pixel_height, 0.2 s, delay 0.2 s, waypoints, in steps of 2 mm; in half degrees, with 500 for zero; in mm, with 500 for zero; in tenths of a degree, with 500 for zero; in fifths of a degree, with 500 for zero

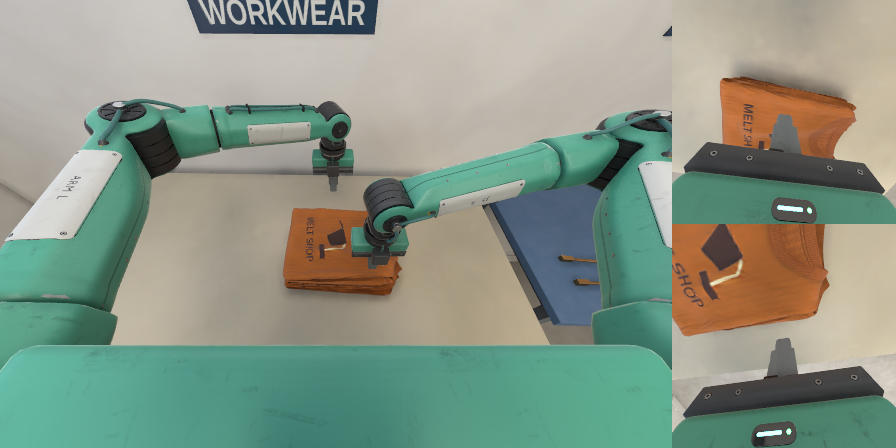R 88 491 251, 1 100 -1, 100 -1 1, 0. L -8 485 512, 0 100 0, 100 0 1, 0. Base. Head 0 53. Camera 683, 0 80 60, 100 0 0

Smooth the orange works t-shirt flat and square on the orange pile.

R369257081500500499501 L351195084499500498501 B500500500 E500500
